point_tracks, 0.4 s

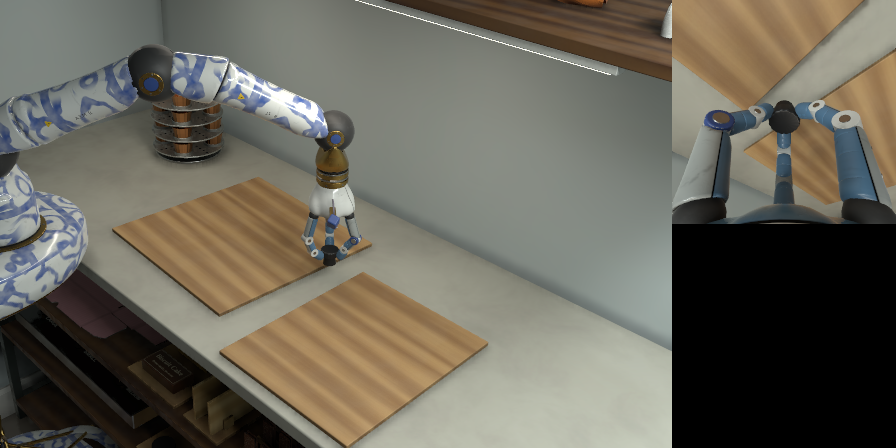R -11 51 1575, -3 86 50, -88 -26 39, 29, tips 0 -22 146, 20 11 145, -19 11 146. Base. Camera 917, 4 -86 -50
0: (330.8, 194.7, 1.514)
1: (340.3, 252.5, 1.565)
2: (318.2, 245.7, 1.584)
3: (0.000, -0.022, 0.146)
4: (0.020, 0.011, 0.145)
5: (-0.019, 0.011, 0.146)
base: (0.000, 0.000, 0.000)

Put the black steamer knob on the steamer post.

0: (309.5, 157.1, 1.572)
1: (316.1, 212.6, 1.628)
2: (300.4, 209.4, 1.637)
3: (0.000, -0.009, 0.140)
4: (0.002, 0.001, 0.136)
5: (-0.001, 0.001, 0.137)
